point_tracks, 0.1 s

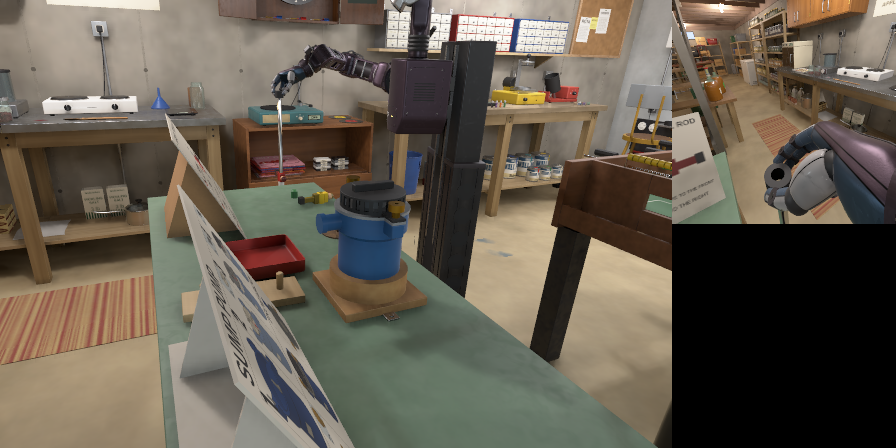R -196 -455 1493, -33 89 -31, -90 -19 40, 24, tips 11 20 105, 20 55 105, 5 56 105, -9 36 47, -18 35 43. Base. Camera 1245, 3 -93 -37
0: (290.7, 63.8, 1.531)
1: (283.5, 91.3, 1.485)
2: (272.8, 90.5, 1.502)
3: (0.011, 0.020, 0.105)
4: (0.020, 0.055, 0.105)
5: (0.005, 0.056, 0.105)
6: (-0.009, 0.036, 0.047)
7: (-0.018, 0.035, 0.043)
base: (0.000, 0.000, 0.000)

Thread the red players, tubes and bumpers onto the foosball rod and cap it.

0: (290.8, 68.8, 1.537)
1: (281.9, 96.3, 1.494)
2: (274.8, 95.6, 1.506)
3: (0.013, 0.035, 0.101)
4: (0.019, 0.048, 0.104)
5: (0.005, 0.049, 0.102)
